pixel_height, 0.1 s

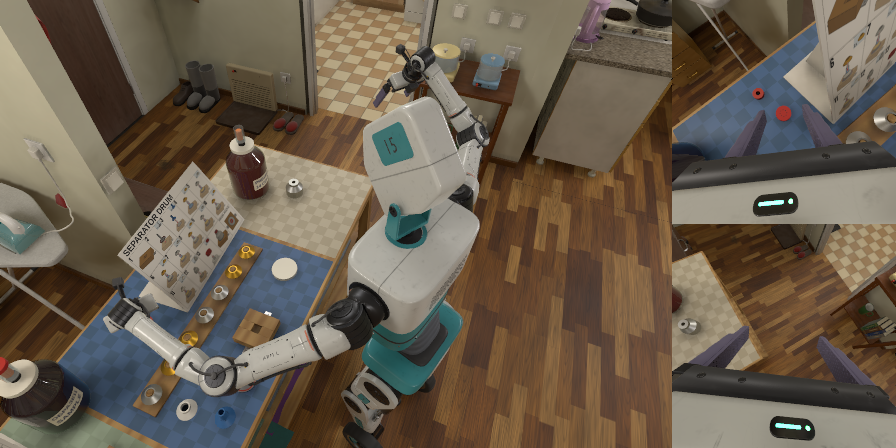R 205 924 1361, -26 85 45, 87 0 49, 128. L -603 1159 603, -31 84 45, 81 -1 58, 68. Camera 1269, 0 77 63, 100 0 0

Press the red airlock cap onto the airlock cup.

R391097345 L138314083497490500500
